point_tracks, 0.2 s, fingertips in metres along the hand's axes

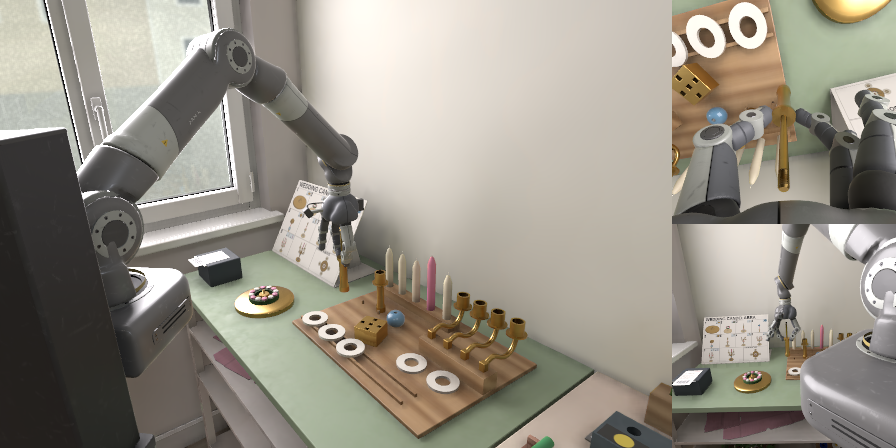R 18 84 1244, 5 94 33, -32 -30 90, 26, tips 0 -26 175, 30 97 176, 0 23 178, -30 97 175. Base. Camera 1405, -5 -94 -33
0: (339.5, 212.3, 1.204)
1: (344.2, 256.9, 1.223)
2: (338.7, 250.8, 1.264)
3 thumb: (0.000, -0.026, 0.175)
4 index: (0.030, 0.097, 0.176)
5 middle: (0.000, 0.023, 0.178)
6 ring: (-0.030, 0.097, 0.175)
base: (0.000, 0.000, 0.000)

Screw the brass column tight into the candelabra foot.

0: (321.1, 209.0, 1.209)
1: (326.6, 252.2, 1.236)
2: (320.6, 248.8, 1.261)
3 thumb: (0.000, -0.008, 0.169)
4 index: (0.030, 0.095, 0.176)
5 middle: (0.000, -0.005, 0.165)
6 ring: (-0.030, 0.094, 0.176)
